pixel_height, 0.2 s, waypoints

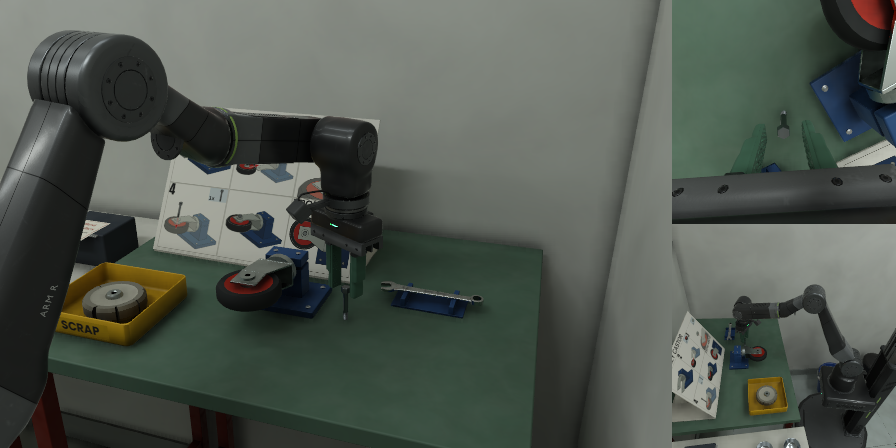R 14 454 858, 0 100 0, -69 0 73, 38. Base. Camera 518, 0 38 92, 100 0 0

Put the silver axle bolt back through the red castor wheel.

R345283064500499500462 B500500500
